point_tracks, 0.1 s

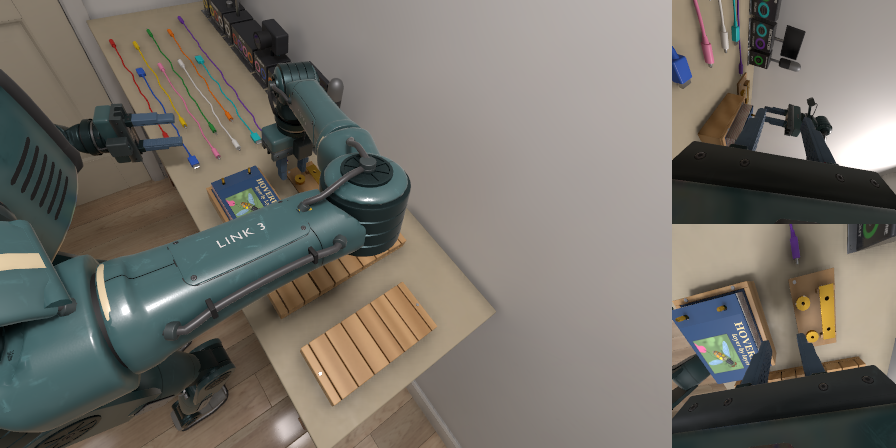R -93 -116 714, -14 53 84, 82 -42 40, 36. L -335 -192 688, 96 -16 23, 11 -55 -83, 50. Base. Camera 665, 14 -51 -85
0: (292.9, 124.9, 0.614)
1: (279.5, 173.2, 0.703)
2: (302.4, 163.9, 0.725)
10: (105.9, 135.2, 0.661)
11: (166.0, 115.7, 0.659)
12: (176.1, 142.2, 0.717)
base: (0.000, 0.000, 0.000)

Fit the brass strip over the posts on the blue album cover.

0: (314.6, 120.3, 0.635)
1: (299.1, 167.6, 0.726)
2: (320.7, 158.6, 0.747)
10: (106.0, 135.4, 0.661)
11: (166.0, 115.8, 0.659)
12: (176.2, 142.2, 0.717)
